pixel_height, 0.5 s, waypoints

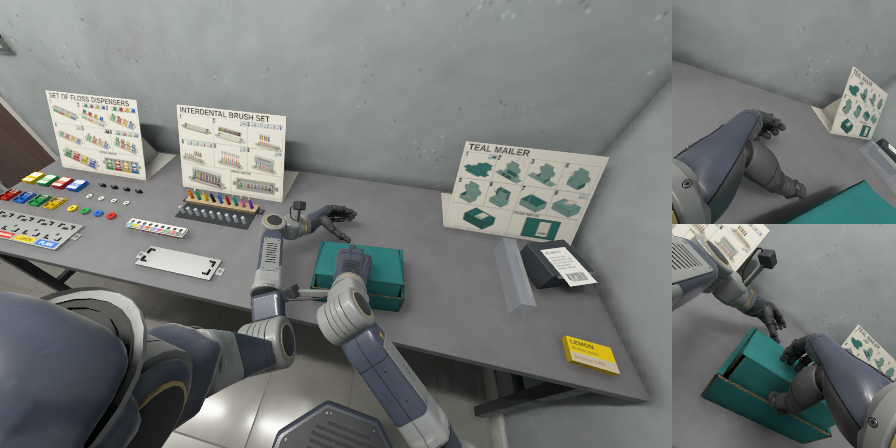R 23 548 328, 4 95 30, 14 -30 94, 52, tips 15 15 124, 21 81 126, 4 83 125, -12 78 121, -28 79 109. L 43 590 523, 90 40 -17, -19 0 -98, 89, tips 15 7 124, 21 -97 126, 4 -97 125, -13 -97 122, -28 -98 106. Base. Camera 661, 0 74 67, 100 0 0

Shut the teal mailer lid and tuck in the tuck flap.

R344280089504500500492t500504500i500496499m500497499r500499500l500500500 L349225071500500500497t500497500i500500500m500500500r500500500l500499500 B500500500
